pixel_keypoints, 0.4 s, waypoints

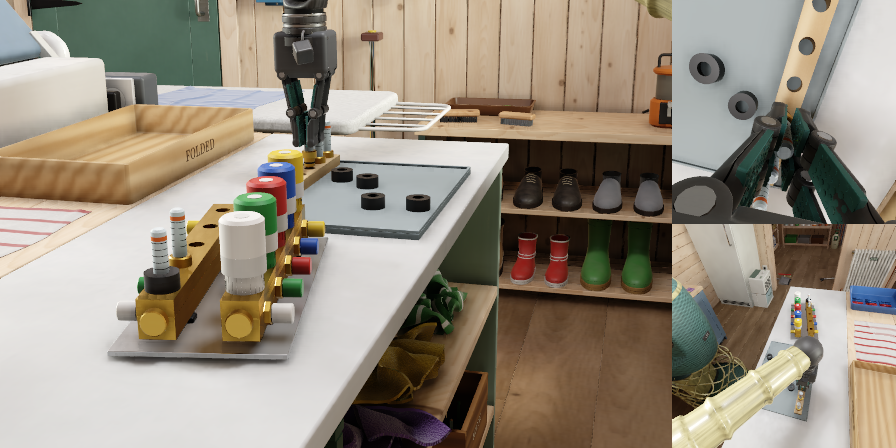R -40 -134 1416, 3 96 27, -95 -6 30, 7. Camera 350, -2 -96 -28

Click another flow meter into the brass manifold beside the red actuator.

R438203382449342386435341384
